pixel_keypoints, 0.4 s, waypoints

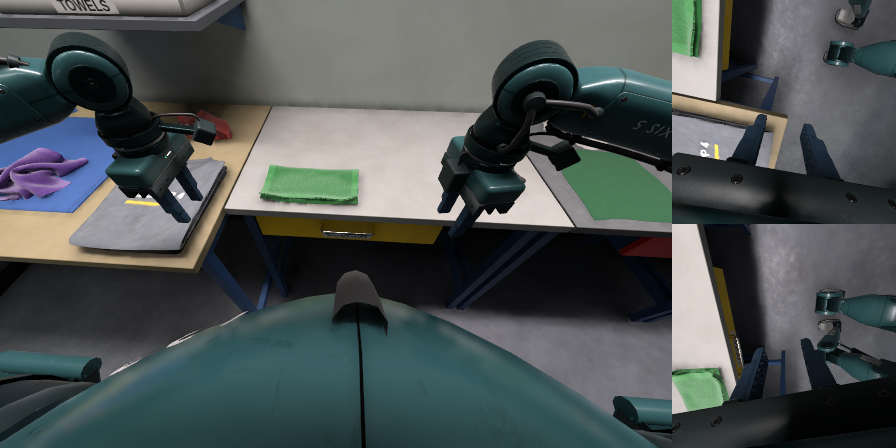R 193 -10 402, 1 61 79, 11 78 -61, 40. L -259 -33 421, 0 61 79, -7 79 -61, 41. Base. Head 4 52. Camera 1305, 0 -62 -79

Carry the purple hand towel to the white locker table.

R648401498 L309382500 B500514500 E500500
